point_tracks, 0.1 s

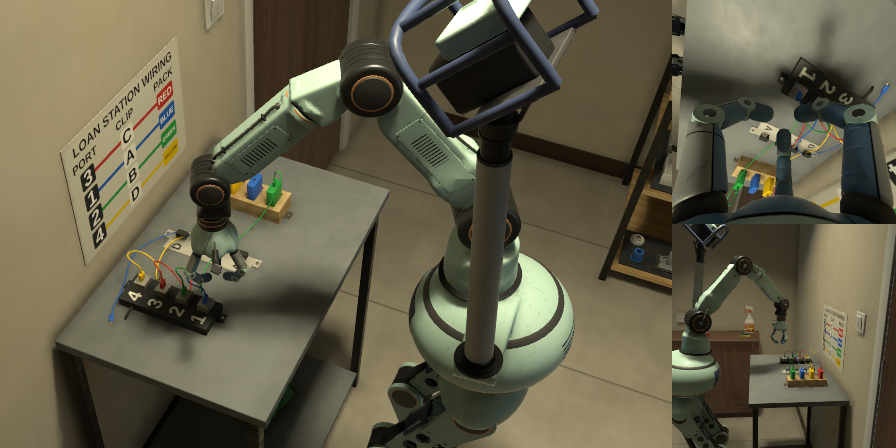R -236 101 1725, -5 71 70, -93 -29 23, 26, tips 0 -22 133, 18 11 133, -18 10 133. Base. Camera 1435, 5 -71 -70
0: (213.0, 231.5, 1.641)
1: (226.7, 277.4, 1.720)
2: (205.8, 270.3, 1.731)
3: (0.000, -0.022, 0.133)
4: (0.018, 0.011, 0.133)
5: (-0.018, 0.010, 0.133)
base: (0.000, 0.000, 0.000)

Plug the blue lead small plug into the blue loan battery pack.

0: (211.9, 227.1, 1.649)
1: (225.8, 273.0, 1.728)
2: (204.7, 265.9, 1.739)
4: (0.019, 0.011, 0.133)
5: (-0.019, 0.011, 0.133)
